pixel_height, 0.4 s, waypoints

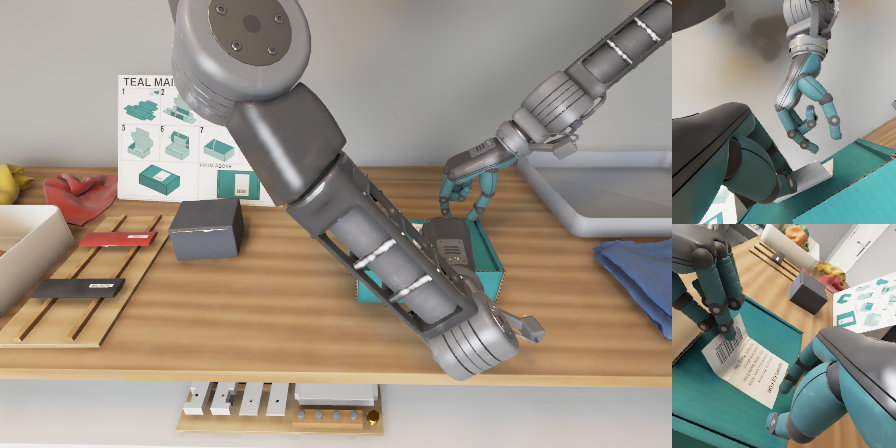R 216 364 575, -3 100 1, -99 -3 14, 13, tips 15 27 124, 15 67 125, 6 43 74, -10 40 66. L 160 370 486, 3 64 77, -3 77 -64, 0, tips 15 -40 124, 17 -51 126, 7 -45 64, -10 -43 57. Base. Camera 471, -1 55 83, 100 1 0

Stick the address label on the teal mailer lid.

R431217094498499493502t500499500i500501500m500500501r500500501 L439246102t503491497i501508498m500500500r500500500 B500500500
